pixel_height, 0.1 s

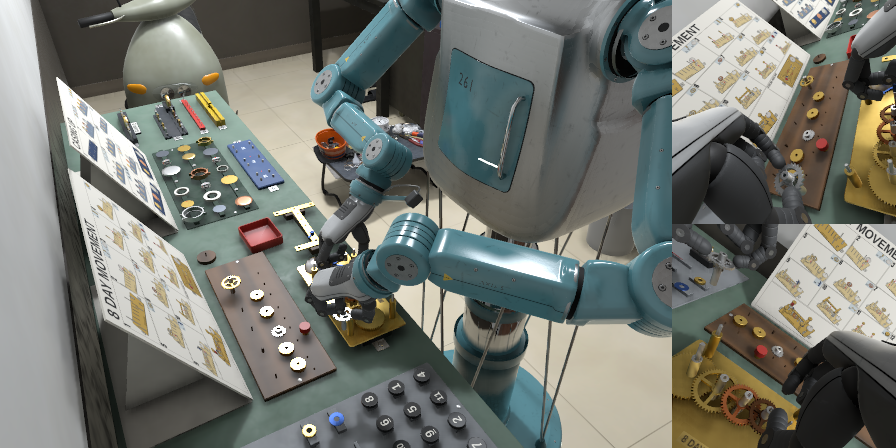R -11 644 737, 2 99 -17, -89 -6 -45, 9, tips 17 29 106, 18 63 108, 6 43 73. L -15 597 576, 5 99 15, 96 0 -28, 14, tips 17 -27 107, 18 -65 108, 6 -45 63. Base. Camera 717, -2 59 81, 100 4 0

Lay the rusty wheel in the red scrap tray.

R343272069500500500499t500501500i500502501m500500501 L341316120500500500486t500498498i500505498m500500500
